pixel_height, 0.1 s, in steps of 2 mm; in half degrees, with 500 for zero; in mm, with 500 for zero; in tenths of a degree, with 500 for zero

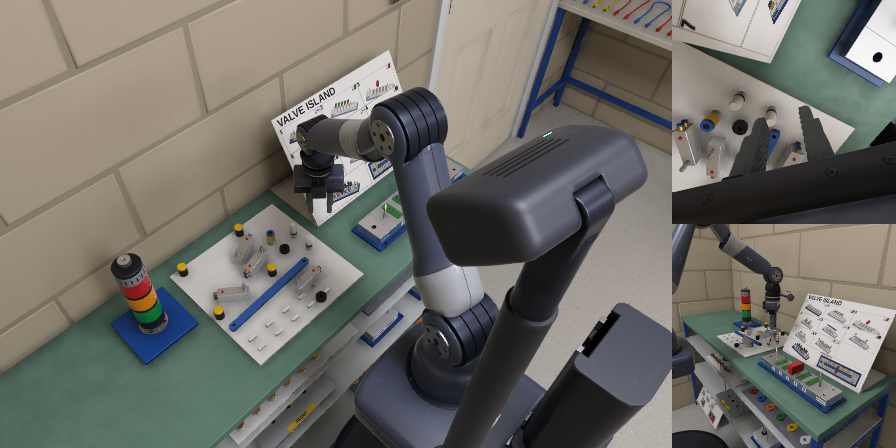R -36 975 883, 1 100 1, 100 -1 1, 32. Base. Camera 1904, 0 76 65, 100 0 0

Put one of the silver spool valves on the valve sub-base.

R293218462500523501500 B500500500
